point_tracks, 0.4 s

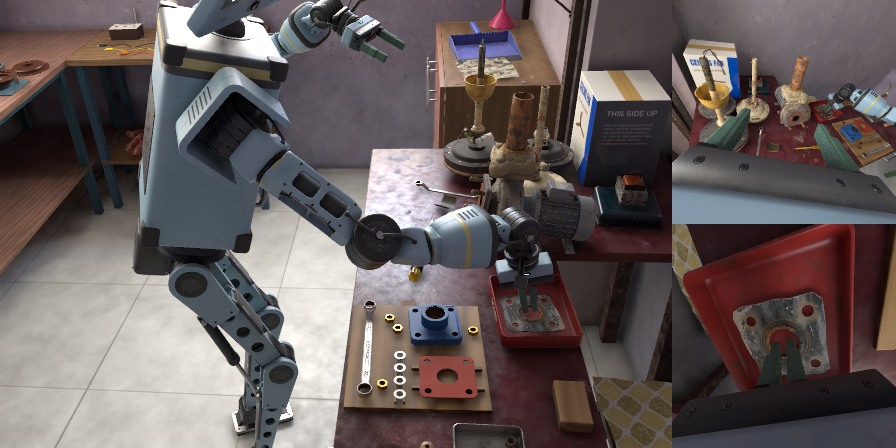R 425 179 1478, 26 82 52, -97 19 17, 8. L 144 -450 1747, 81 55 -22, -52 49 -69, 90. Base. Camera 1773, -6 -83 -55
0: (522.1, 261.4, 1.416)
1: (534.8, 303.3, 1.476)
2: (521.7, 305.5, 1.480)
10: (352.8, 27.2, 1.773)
11: (380.3, 56.5, 1.709)
12: (400.0, 43.1, 1.785)
base: (0.000, 0.000, 0.000)

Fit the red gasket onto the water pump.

0: (521.7, 261.6, 1.416)
1: (535.1, 303.4, 1.475)
2: (520.6, 305.9, 1.480)
10: (352.8, 27.1, 1.773)
11: (380.2, 56.4, 1.709)
12: (400.0, 43.1, 1.785)
